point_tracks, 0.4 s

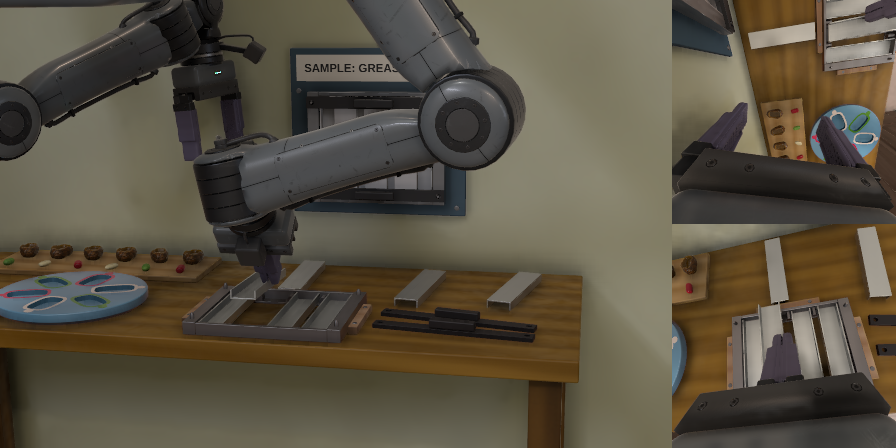R -87 62 1491, 15 59 80, 98 3 -20, 1. L -181 -116 1665, 12 97 19, -51 23 -83, 94. Camera 460, -2 -97 -23
0: (250.9, 216.7, 1.395)
1: (262.3, 269.6, 1.493)
2: (277.3, 270.1, 1.489)
10: (201.8, 64.5, 1.642)
11: (189.7, 152.0, 1.618)
12: (236.1, 138.9, 1.712)

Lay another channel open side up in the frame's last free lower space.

0: (251.8, 227.6, 1.391)
1: (263.0, 279.9, 1.489)
2: (278.9, 280.6, 1.484)
10: (202.1, 64.4, 1.642)
11: (190.0, 152.0, 1.618)
12: (236.3, 138.8, 1.713)
